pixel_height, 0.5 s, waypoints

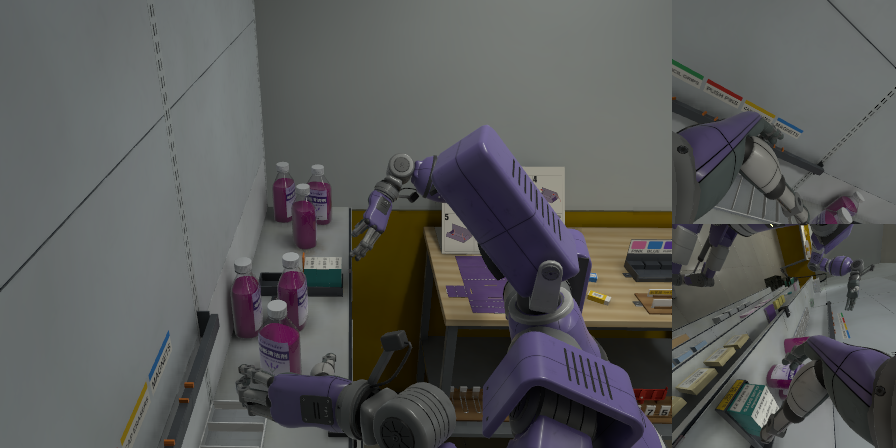R 47 730 1244, -64 77 2, -2 1 -100, 91, tips 15 -6 125, 24 100 125, 6 99 125, -10 41 62. L -68 536 582, -24 39 89, 97 1 26, 96, tips 15 12 123, 21 -106 124, 4 -106 125, -13 -107 122. Base. Camera 873, 0 48 88, 100 1 0

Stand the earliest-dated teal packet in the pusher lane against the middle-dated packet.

R367233171500500500501t500499500i500500500m500501500r500499503 L288366337500500500500 B500501500
